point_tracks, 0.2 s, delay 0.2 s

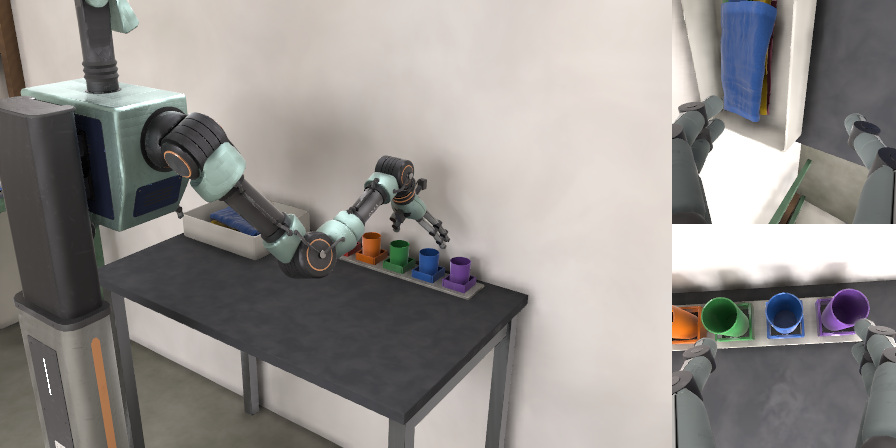R 213 25 1754, 33 62 71, 79 23 -57, 124, tips 0 -71 146, 12 70 147, -12 71 147. L -407 -78 1967, 35 66 67, -52 73 -45, 111, tips 0 65 146, 12 -62 147, -12 -63 147. Base. Camera 844, -1 -92 -38
0: (406.2, 202.8, 1.669)
1: (394.6, 226.4, 1.795)
2: (443.4, 239.6, 1.713)
3: (0.000, -0.071, 0.146)
4: (0.012, 0.070, 0.147)
5: (-0.012, 0.071, 0.147)
10: (171.4, 165.9, 1.887)
11: (178.5, 212.3, 1.938)
12: (206.5, 179.8, 1.996)
13: (0.000, 0.065, 0.146)
14: (0.012, -0.062, 0.147)
15: (-0.012, -0.063, 0.147)
base: (0.000, 0.000, 0.000)

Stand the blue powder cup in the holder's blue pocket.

0: (395.4, 198.2, 1.643)
1: (384.0, 222.5, 1.770)
2: (433.6, 236.0, 1.687)
3: (0.000, -0.075, 0.146)
4: (0.012, 0.074, 0.147)
5: (-0.012, 0.073, 0.147)
10: (171.3, 165.9, 1.887)
11: (176.8, 214.3, 1.935)
12: (208.1, 177.9, 2.000)
13: (0.000, 0.075, 0.146)
14: (0.012, -0.074, 0.147)
15: (-0.012, -0.073, 0.147)
